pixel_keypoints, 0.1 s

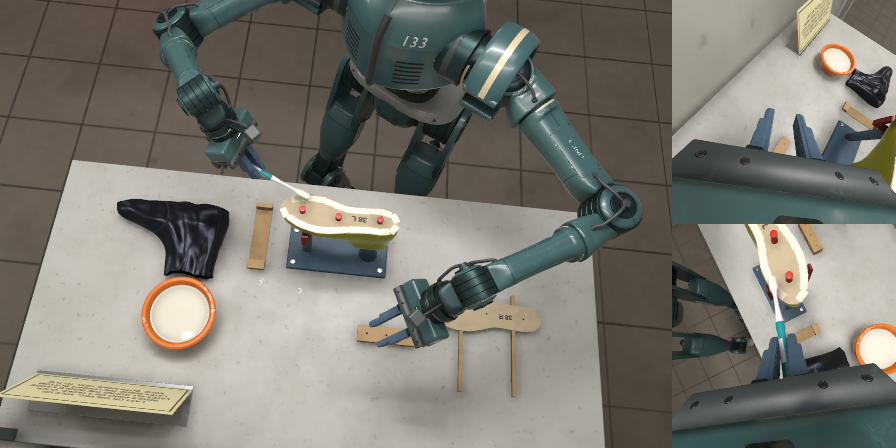R -160 -109 1192, 38 54 75, -34 84 -43, 12. L 82 199 1090, -69 46 56, -32 -89 33, 28. Base. Camera 1346, 4 -37 -93

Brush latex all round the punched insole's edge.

R382360498415412497411424501 L594623500 B500500500
